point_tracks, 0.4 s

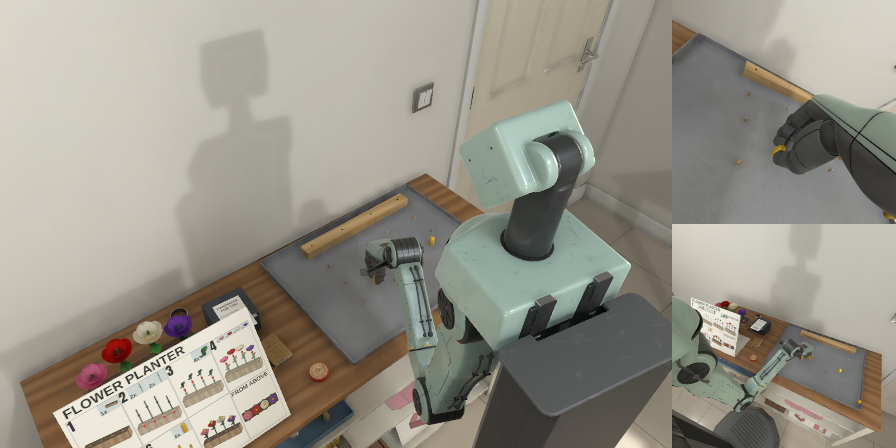R 117 149 1557, 0 70 71, -25 -69 68, 7, tips 19 42 149, 31 69 151, 8 68 150, -13 49 74. Base. Camera 1215, -1 -74 -67
0: (377.9, 246.8, 1.471)
1: (377.0, 278.4, 1.547)
2: (374.1, 271.3, 1.566)
3: (0.019, 0.042, 0.149)
4: (0.031, 0.069, 0.151)
5: (0.008, 0.068, 0.150)
6: (-0.013, 0.049, 0.074)
base: (0.000, 0.000, 0.000)

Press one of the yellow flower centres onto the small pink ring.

0: (378.3, 240.8, 1.456)
1: (377.0, 272.1, 1.534)
2: (374.9, 266.9, 1.548)
3: (0.020, 0.048, 0.148)
4: (0.030, 0.066, 0.150)
5: (0.008, 0.066, 0.149)
base: (0.000, 0.000, -0.001)
